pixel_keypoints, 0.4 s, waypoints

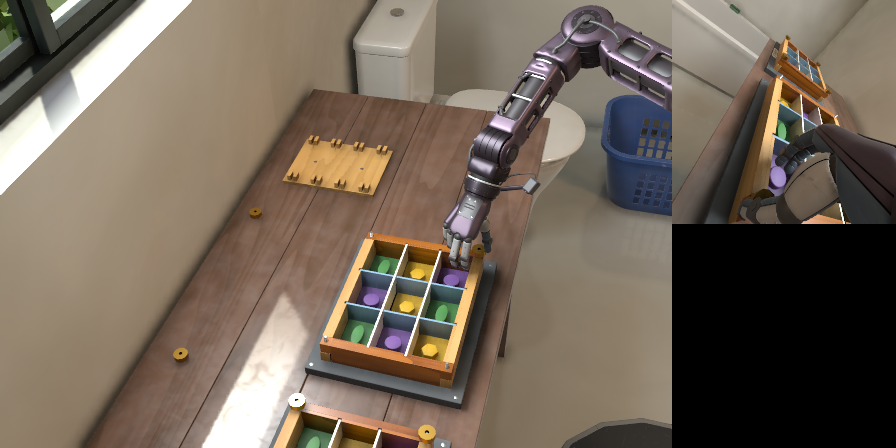R 242 58 1401, 8 74 67, -62 56 -55, 47, tips 29 4 104, 20 63 106, 5 64 105, -8 33 55, -18 33 50. Base. Camera 1076, -7 -74 -67

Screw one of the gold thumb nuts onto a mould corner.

R639468503641534497631551509t476531495i500500500m500500500r500500499l500500500 B500500500
